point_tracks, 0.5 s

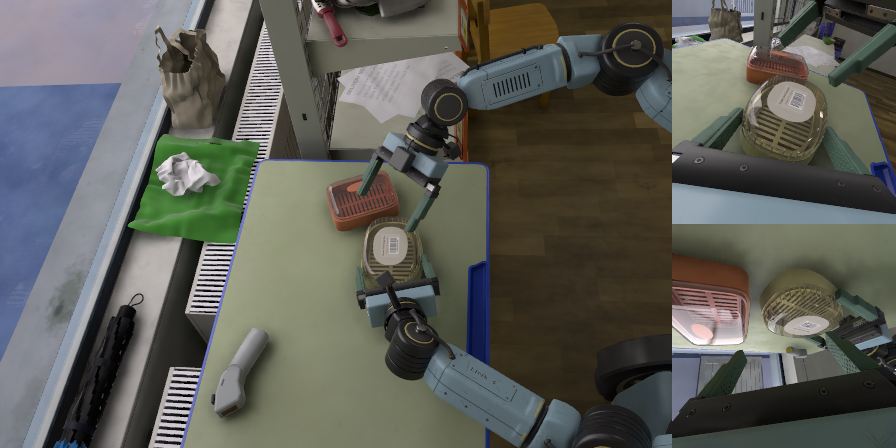R 92 -31 1120, -43 83 35, 67 55 -49, 110. L 101 80 1123, -7 -53 84, 98 -19 -4, 109. Camera 994, -14 -57 -81
0: (418.1, 147.1, 1.079)
1: (361.1, 186.8, 1.152)
2: (412.9, 225.8, 1.088)
10: (401.8, 310.8, 1.022)
11: (426.5, 260.7, 1.121)
12: (356.1, 274.2, 1.126)

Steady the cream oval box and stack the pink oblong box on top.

0: (415.1, 134.8, 1.096)
1: (361.7, 152.6, 1.197)
2: (381.0, 204.1, 1.121)
10: (402.0, 316.3, 1.016)
11: (426.1, 265.6, 1.115)
12: (356.9, 278.8, 1.120)
